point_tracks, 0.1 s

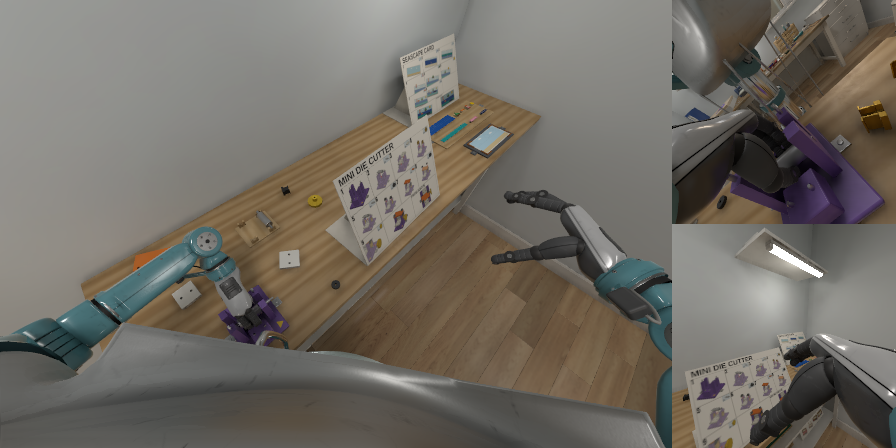R 294 6 415, -58 -4 81, 35 -91 21, 96, tips 15 -12 123, 21 106 124, 4 106 125. L -224 234 618, 8 66 75, -66 -53 53, 24, tips 15 -29 123, 23 -69 125, 6 -67 125. Base. Camera 1552, 0 -58 -82
0: (610.9, 230.6, 0.317)
1: (498.5, 258.0, 0.403)
2: (512.2, 196.4, 0.427)
3: (0.015, -0.012, 0.123)
4: (0.021, 0.106, 0.124)
5: (0.004, 0.106, 0.125)
10: (228.7, 293.6, 0.528)
11: (243.9, 308.0, 0.629)
12: (251.9, 320.5, 0.606)
13: (0.015, -0.029, 0.123)
14: (0.023, -0.069, 0.125)
15: (0.006, -0.067, 0.125)
base: (0.000, 0.000, 0.000)

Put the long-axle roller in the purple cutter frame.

0: (610.6, 230.5, 0.318)
1: (498.3, 257.9, 0.403)
2: (512.1, 196.3, 0.427)
10: (228.9, 293.2, 0.528)
11: (242.7, 305.6, 0.634)
12: (253.4, 322.3, 0.603)
13: (0.015, -0.018, 0.125)
14: (0.023, -0.074, 0.126)
15: (0.005, -0.075, 0.127)
